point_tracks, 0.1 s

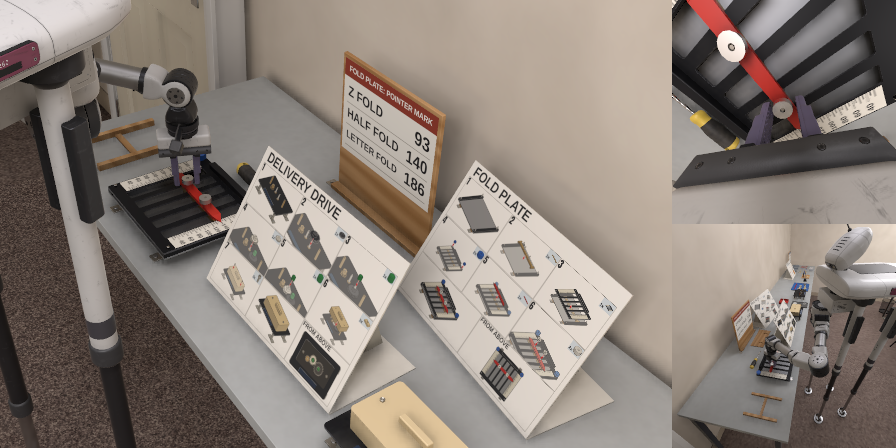R -329 -101 1887, -4 80 60, -98 10 -19, 33. Base. Camera 1909, 3 -80 -60
0: (182.1, 130.5, 1.815)
1: (197.8, 176.3, 1.892)
2: (173.8, 178.5, 1.882)
base: (0.000, 0.000, 0.000)

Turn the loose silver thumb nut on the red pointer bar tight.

0: (181.9, 130.8, 1.815)
1: (195.6, 173.6, 1.902)
2: (175.7, 181.9, 1.873)
